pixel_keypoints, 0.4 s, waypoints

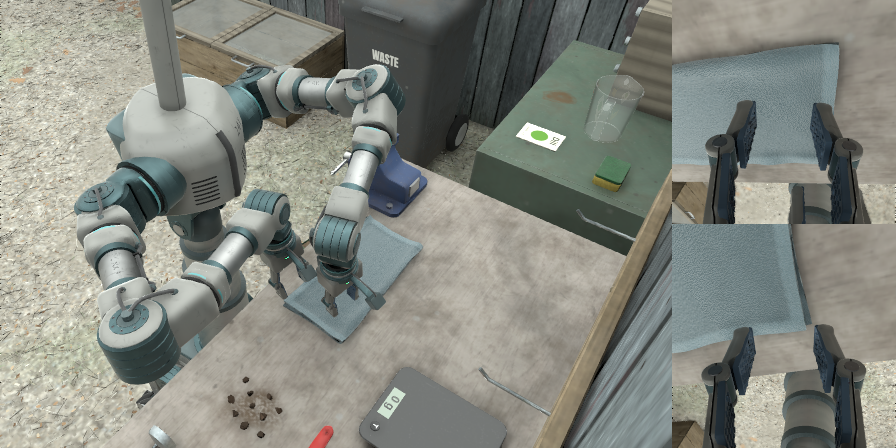R -89 119 1173, 15 66 74, -75 56 -35, 46. L 12 151 1141, 5 58 81, -75 56 -35, 42. Base. Camera 1001, 0 -70 -72

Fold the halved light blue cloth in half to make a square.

R444537505465576508447607505 L500594485492657484512621489 B500500500
